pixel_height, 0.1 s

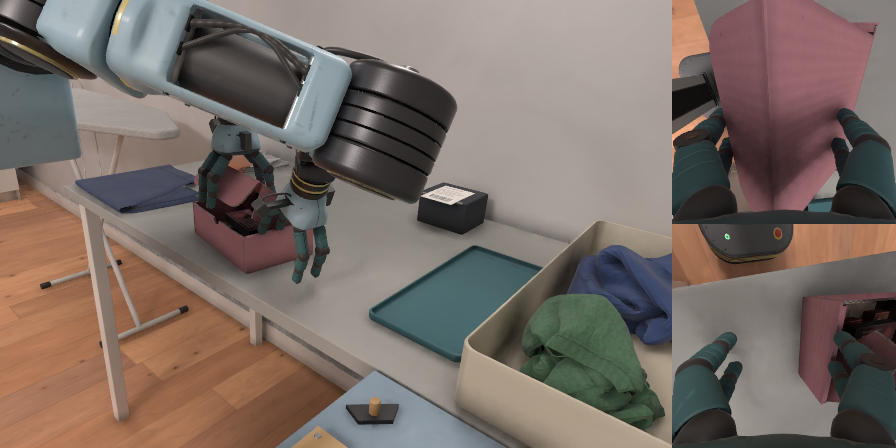R -63 346 731, -24 92 30, -58 -38 72, 101, tips 19 -57 131, 19 60 131, -19 59 131, -19 -57 131. L -173 291 855, 1 100 1, 78 -2 62, 110, tips 18 63 131, 19 -63 131, -19 -63 131, -19 63 131. Base. Camera 404, 2 38 93, 100 -5 0

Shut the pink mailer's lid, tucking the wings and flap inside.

R288253048495499497485t500500501i500485503m500487503r500500500 L242194106492500509480t500493502i500510503m500510503r500490503 B500500500
